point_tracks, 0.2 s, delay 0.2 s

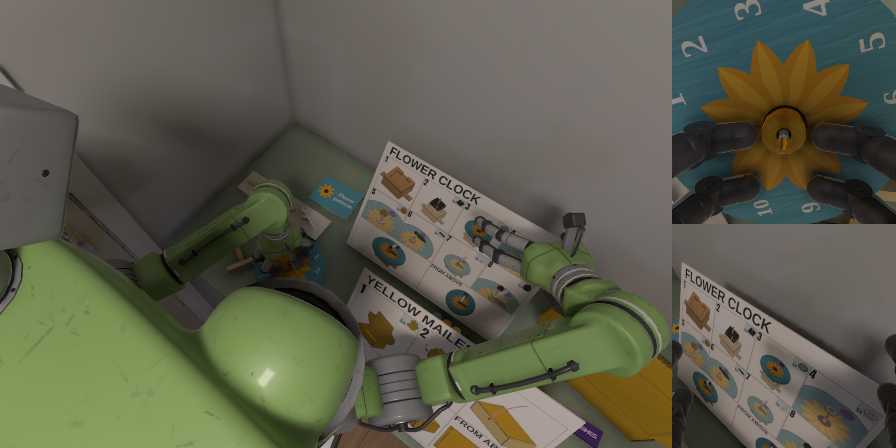R 313 11 706, -2 -45 89, 100 -4 0, 126, tips 18 -74 147, 18 74 147, -18 74 147, -18 -74 147. L -120 85 1016, 2 48 88, -85 48 -24, 30, tips 18 23 131, 18 -23 130, -18 -22 130, -18 23 130. Base. Camera 991, -2 -48 -88
0: (559.3, 268.7, 0.598)
1: (479.8, 231.2, 0.706)
2: (567.8, 227.6, 0.706)
3: (0.018, -0.074, 0.147)
4: (0.018, 0.074, 0.147)
5: (-0.018, 0.074, 0.147)
6: (-0.018, -0.074, 0.147)
10: (277.9, 235.7, 0.911)
11: (275.4, 263.8, 1.010)
12: (293.8, 253.4, 1.023)
13: (0.018, 0.023, 0.131)
14: (0.018, -0.023, 0.130)
15: (-0.018, -0.022, 0.130)
16: (-0.018, 0.023, 0.130)
base: (0.000, 0.000, 0.000)

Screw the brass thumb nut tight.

0: (559.2, 268.7, 0.598)
1: (479.7, 231.2, 0.706)
2: (567.8, 227.6, 0.705)
10: (274.3, 241.1, 0.905)
11: (279.4, 273.1, 0.999)
12: (283.2, 253.8, 1.022)
13: (0.018, 0.024, 0.131)
14: (0.018, -0.023, 0.131)
